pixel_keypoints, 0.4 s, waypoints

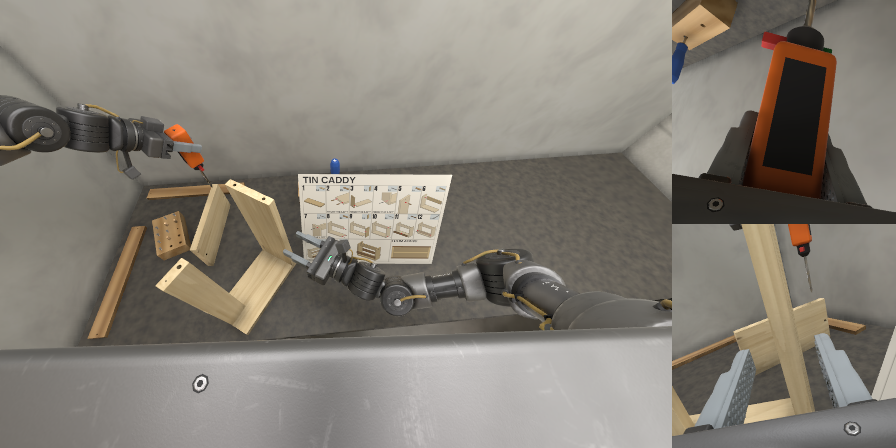R -110 54 649, -88 -40 24, 47 -75 47, 50. L -390 -216 661, 51 -14 85, -75 -56 35, 42. Base. Camera 764, 0 -53 -85

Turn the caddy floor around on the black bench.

R498559500450545501465514500 L259412540305406537318415551 B500500500
